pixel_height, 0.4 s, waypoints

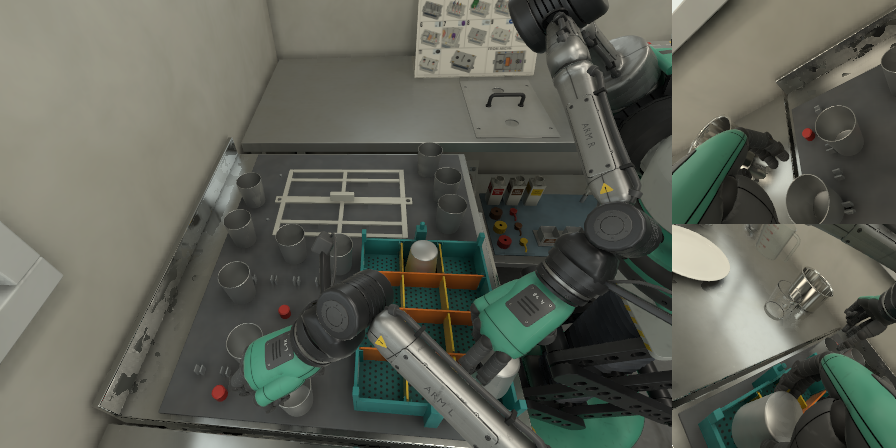R 186 482 173, 0 100 0, -91 0 -42, 44, tips 15 16 124, 24 75 126, 6 75 125, -10 43 56, -22 41 51. L -105 499 165, 1 100 0, 98 -1 18, 75, tips 15 -1 124, 24 -91 125, 6 -92 125, -10 -40 66, -22 -39 60. Base. Camera 624, -5 74 67, 100 7 0

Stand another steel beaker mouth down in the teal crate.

R496362132500500500486t501523496i499489498m500488497r500500500l501499501 L286376118500500500499t500500500i500500500m500500500r500500500l500500500 B500500500
